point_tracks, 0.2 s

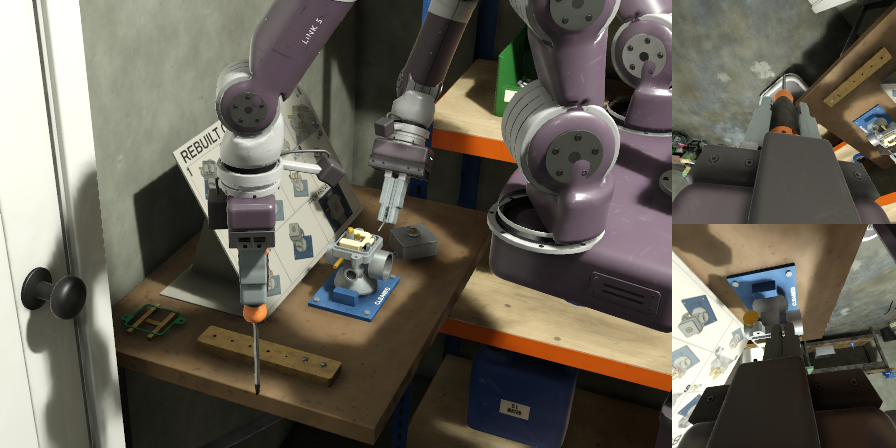R 86 -13 1552, -24 97 -4, 92 21 -32, 4. L -93 67 1062, -2 88 48, -8 -48 87, 32. Base. Camera 852, 3 -88 -48
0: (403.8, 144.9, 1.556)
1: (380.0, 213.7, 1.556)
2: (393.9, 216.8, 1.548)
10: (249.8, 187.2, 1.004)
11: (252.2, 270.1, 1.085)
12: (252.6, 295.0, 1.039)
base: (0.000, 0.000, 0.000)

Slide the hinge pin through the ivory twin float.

0: (404.3, 147.2, 1.566)
1: (378.9, 214.7, 1.557)
2: (393.8, 217.9, 1.548)
10: (250.1, 186.6, 1.005)
11: (252.5, 271.8, 1.081)
12: (252.8, 292.2, 1.043)
